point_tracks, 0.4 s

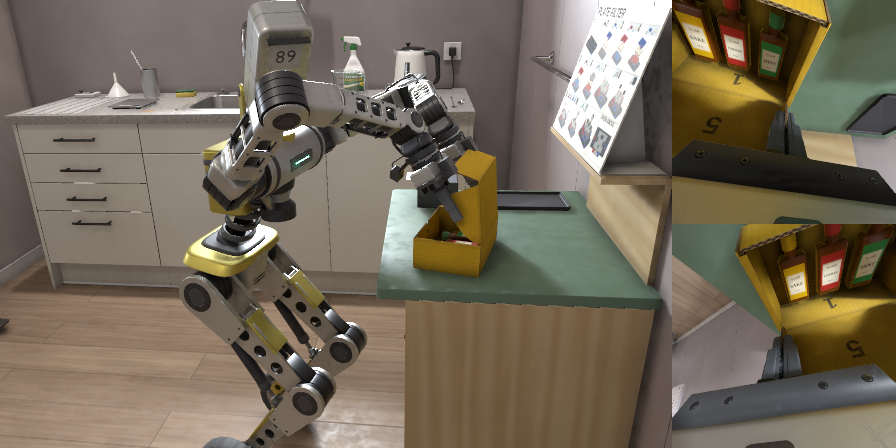R 248 -20 1158, 52 85 7, 46 -35 82, 2. L 328 -85 1317, 53 84 11, 38 -35 86, 2. Base. Camera 1348, -4 -93 -37
0: (426.5, 163.1, 1.149)
1: (454.6, 215.3, 1.149)
2: (457.7, 211.7, 1.167)
10: (449.7, 142.4, 1.304)
11: (476.8, 185.0, 1.327)
12: (475.2, 187.9, 1.308)
base: (0.000, 0.000, 0.000)

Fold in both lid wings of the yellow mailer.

0: (399.5, 191.1, 1.197)
1: (443.9, 227.3, 1.168)
2: (446.9, 223.7, 1.185)
10: (424.4, 168.2, 1.351)
11: (467.0, 195.8, 1.345)
12: (465.5, 198.4, 1.327)
